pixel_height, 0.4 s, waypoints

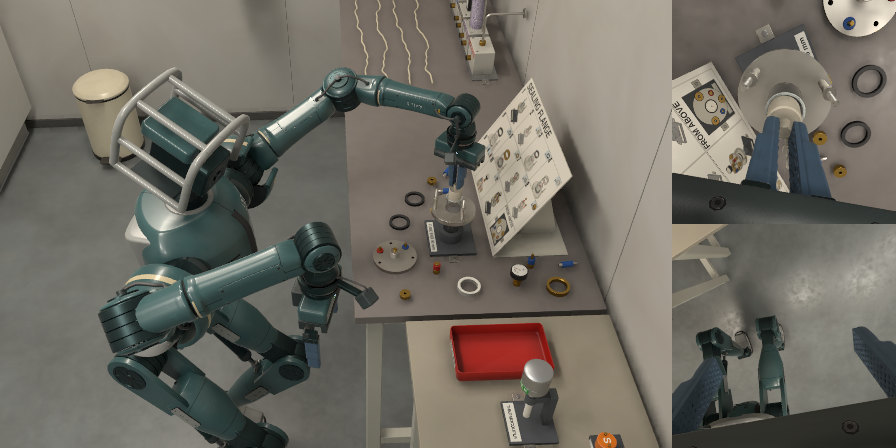R -51 979 762, 0 100 0, -23 0 -97, 110. L 261 1141 1342, 1 100 0, -80 1 60, 10. Base. Camera 1337, -2 69 73, 100 3 0

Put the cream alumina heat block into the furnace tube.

L454190168500500500490 B500500500
